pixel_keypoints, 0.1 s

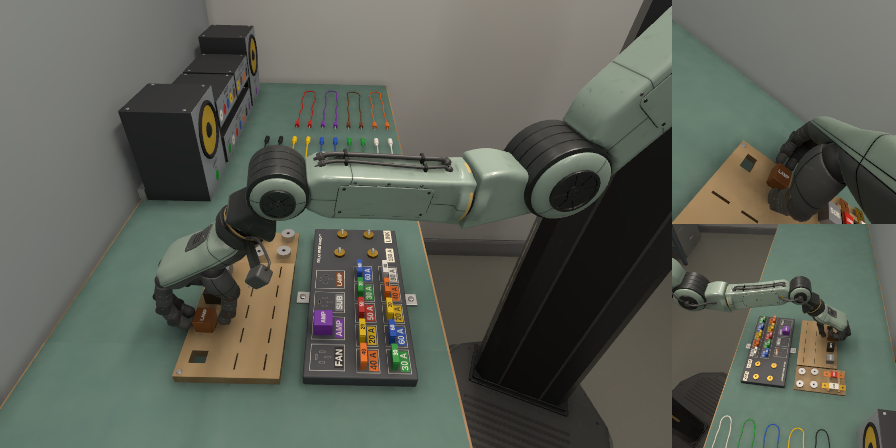R -198 137 591, -3 77 64, -100 -3 0, 38, tips 19 28 148, 31 85 150, 8 85 150, -13 49 79. Base. Camera 525, 2 -77 -63

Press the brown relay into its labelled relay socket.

R352550499387636499351634499t500500500m499499500r500499499
